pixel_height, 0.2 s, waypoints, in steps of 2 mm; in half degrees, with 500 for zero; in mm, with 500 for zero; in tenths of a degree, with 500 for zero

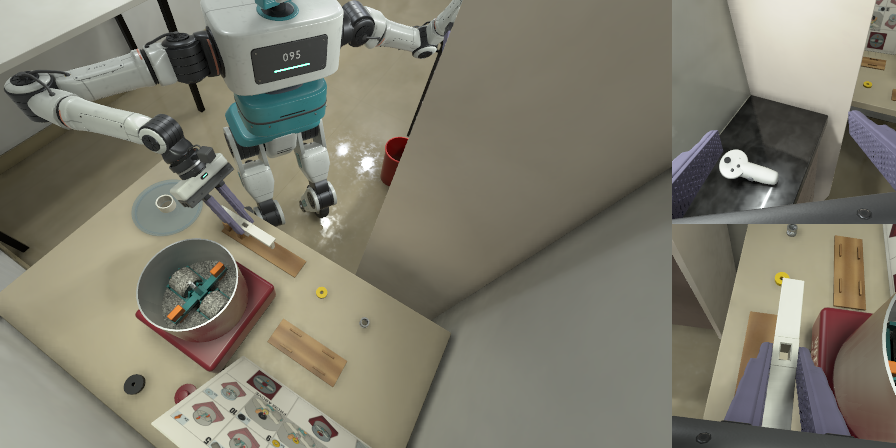R -171 682 373, 52 79 -33, -53 0 -85, 24. L 389 490 717, -8 52 -85, -100 -6 6, 128. Base. Camera 1627, 7 87 49, 100 -8 0

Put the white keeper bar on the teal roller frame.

R227219493500500500476 B500500500
